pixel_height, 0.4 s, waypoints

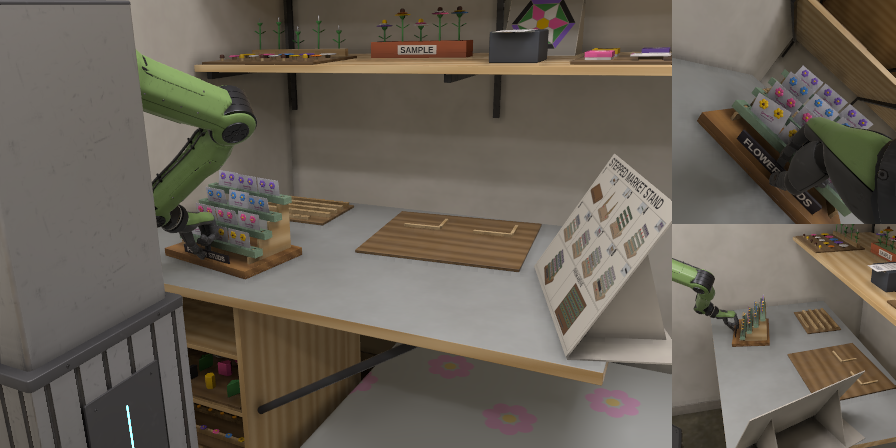R -328 519 1477, 22 94 26, 41 -33 85, 0, tips 21 35 125, 21 60 126, 6 34 78, -10 33 67. Base. Camera 559, -1 30 95, 100 3 0

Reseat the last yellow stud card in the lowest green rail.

R204243058504498498501t500501499i501501500m500500500r500500500
